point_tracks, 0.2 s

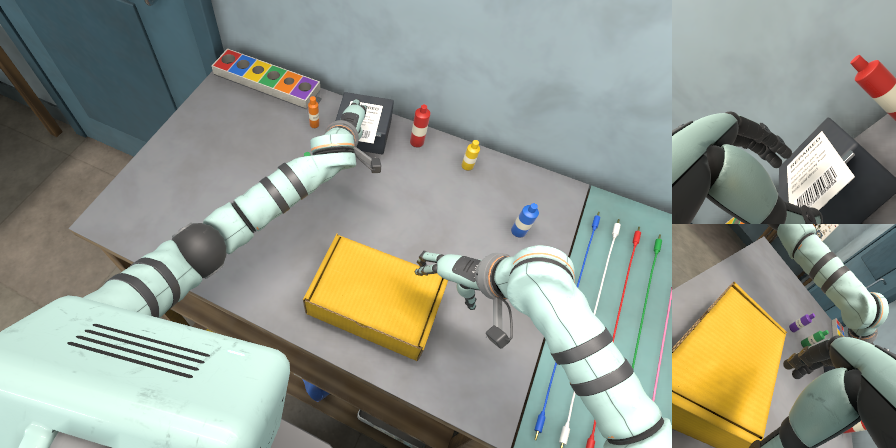R 180 103 799, 2 42 91, -78 -56 28, 81, tips 13 -11 103, 18 89 104, 3 89 105. L 46 -205 1046, 11 8 99, -20 98 -6, 50, tips 13 -8 104, 18 -70 105, 3 -71 105. Base. Camera 903, -1 -51 -86
0: (459.9, 259.5, 0.690)
1: (471.0, 304.1, 0.785)
2: (419.2, 267.6, 0.813)
3: (0.013, -0.011, 0.103)
4: (0.018, 0.089, 0.104)
5: (0.003, 0.089, 0.105)
10: (352.4, 110.4, 0.927)
11: (353.3, 143.5, 1.044)
12: (359.7, 111.8, 1.048)
13: (0.013, -0.008, 0.104)
14: (0.018, -0.070, 0.105)
15: (0.003, -0.071, 0.105)
base: (0.000, 0.000, 0.000)

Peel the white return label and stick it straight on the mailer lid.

0: (460.1, 259.6, 0.691)
1: (470.6, 304.2, 0.786)
2: (420.1, 267.7, 0.814)
3: (0.013, -0.005, 0.104)
4: (0.018, 0.081, 0.105)
5: (0.003, 0.083, 0.105)
10: (352.4, 114.1, 0.942)
11: (353.5, 145.0, 1.060)
12: (359.3, 116.4, 1.063)
13: (0.013, -0.012, 0.105)
14: (0.018, -0.066, 0.105)
15: (0.003, -0.067, 0.105)
